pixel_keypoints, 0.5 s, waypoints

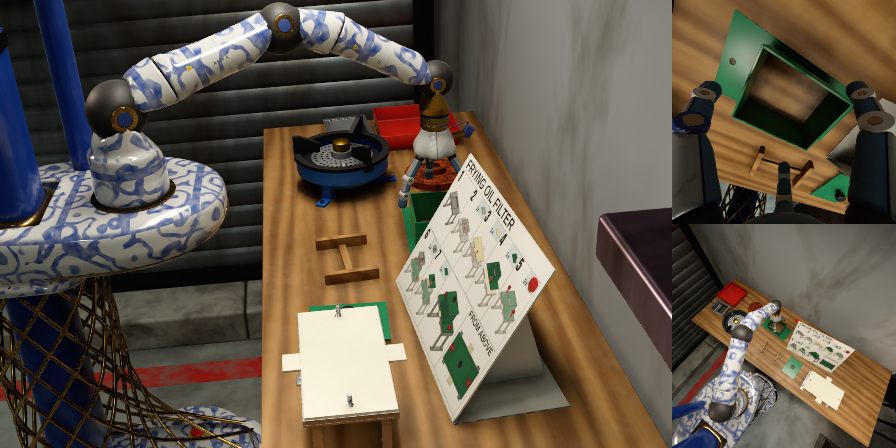R 209 -70 1820, 5 87 49, 3 49 -87, 142, tips 0 -82 147, 71 41 147, -70 41 146. Base. Camera 939, -6 -87 -49

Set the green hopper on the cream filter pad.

R600406512594455511603509512t500500500i500500500m500500500 B500500500
